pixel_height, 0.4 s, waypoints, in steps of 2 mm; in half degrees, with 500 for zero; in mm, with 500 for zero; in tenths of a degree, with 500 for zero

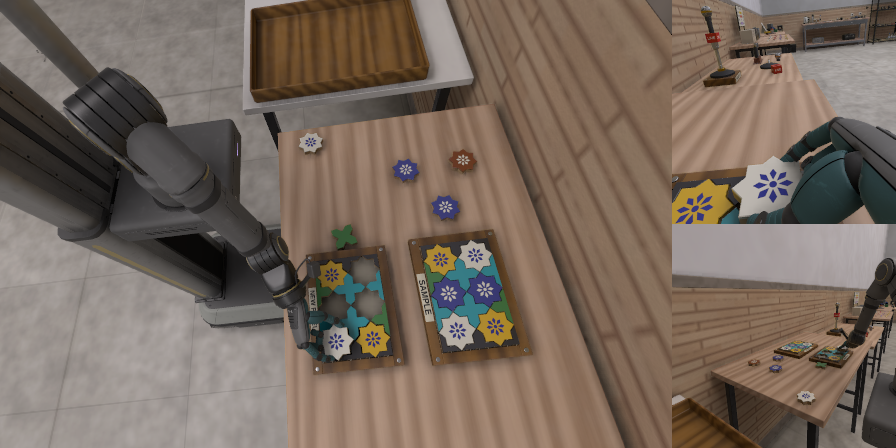R -61 687 54, 74 64 -22, -29 0 -96, 32, tips 12 10 105, 13 70 105, 6 38 53. Base. Camera 1586, -8 91 40, 100 8 0

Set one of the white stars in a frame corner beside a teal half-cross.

R334340448500500500485t502517497i501484498m500500501
